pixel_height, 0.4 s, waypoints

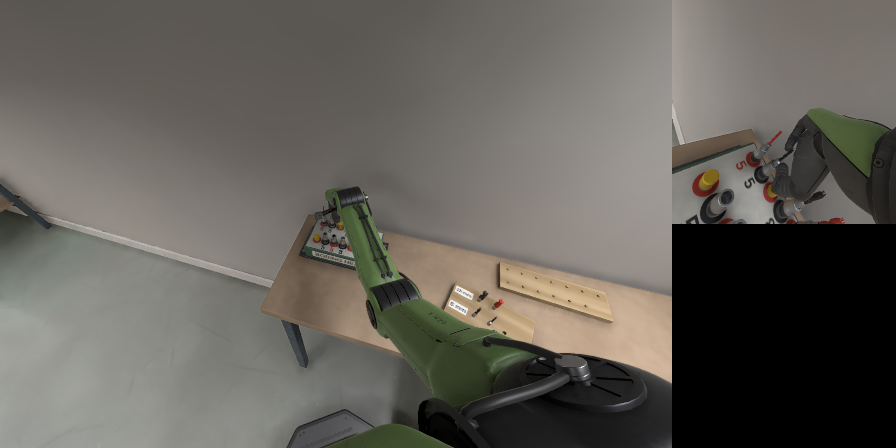R -9 638 606, 0 99 15, -26 -15 95, 11, tips 17 28 107, 17 66 108, 6 43 72, -10 41 65. Base. Head -17 49. Camera 755, 0 75 66, 100 0 0

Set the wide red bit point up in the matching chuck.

R334205158500501500501t500500500i500500500m499500501r500500502 B500500500 E501500
